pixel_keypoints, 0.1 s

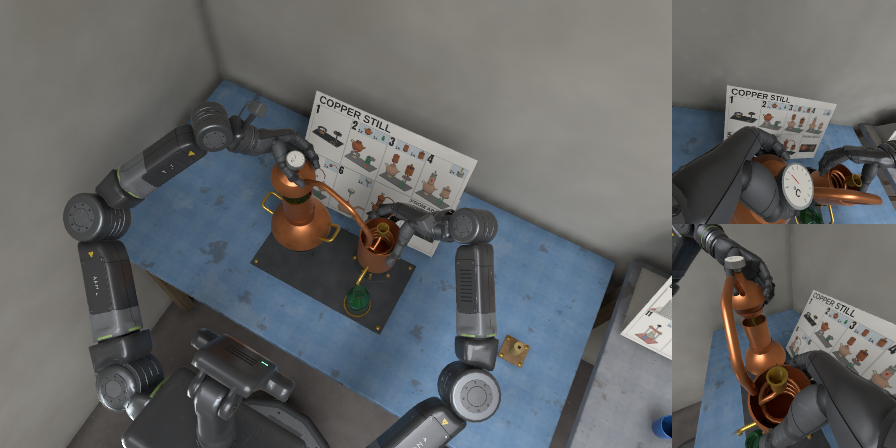R 96 34 1150, -58 59 56, -36 -81 47, 87, tips 14 -7 124, 21 96 125, 4 96 126, -13 93 121, -28 91 109. L -59 -109 1105, 62 72 31, -38 62 -68, 53, tips 15 -9 124, 21 -72 125, 4 -82 126, -12 -84 122, -27 -88 109. Base. Camera 1294, 0 -43 -90

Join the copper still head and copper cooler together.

R580472499552549502535496496t500536502i499471499m501484499r502492500 L432355504465432505476409496t499489500i500503500m500511498r500503500l500500500 B500500500
